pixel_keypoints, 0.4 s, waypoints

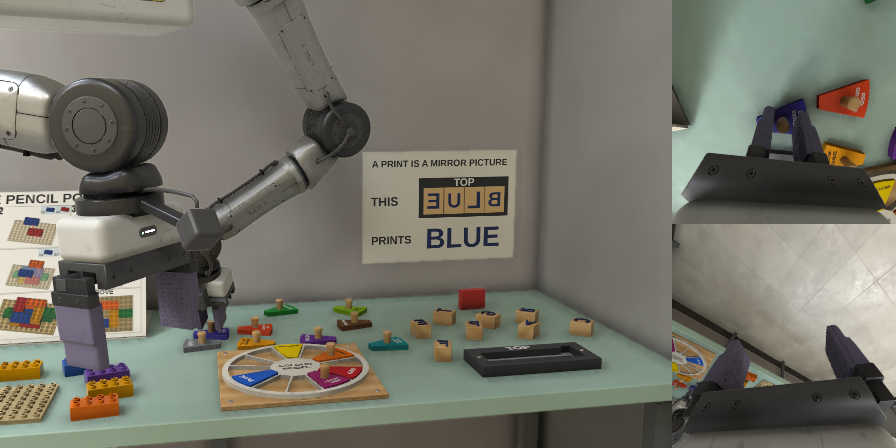R -168 90 607, 7 98 17, -50 18 -85, 94. L -234 178 1355, 7 86 51, 99 2 -17, 26. Base. Camera 413, -1 -99 -15

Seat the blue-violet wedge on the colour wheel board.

L365561500381641502371640498 B500500500
